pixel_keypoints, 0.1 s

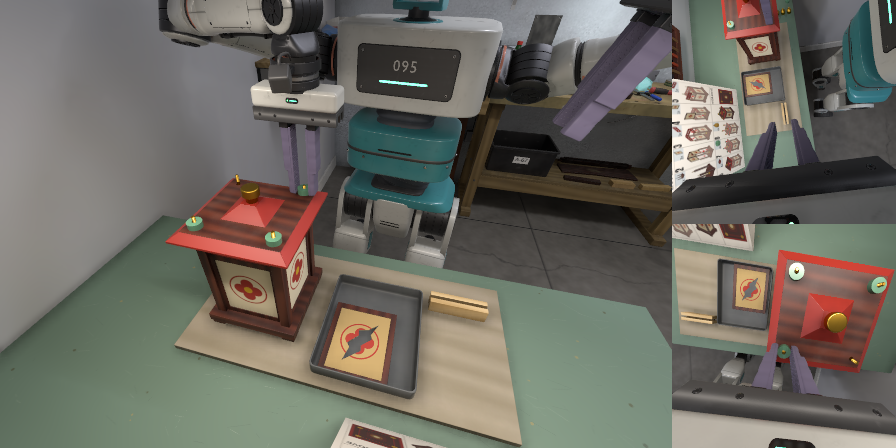R -56 -68 549, -1 79 62, -96 -17 20, 23. L 297 -127 391, -31 69 65, 26 -60 76, 28. Base. Camera 552, 1 -78 -62

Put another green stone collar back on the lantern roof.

R463339496482444494452437499 L829188498728339499740359499 B500500500
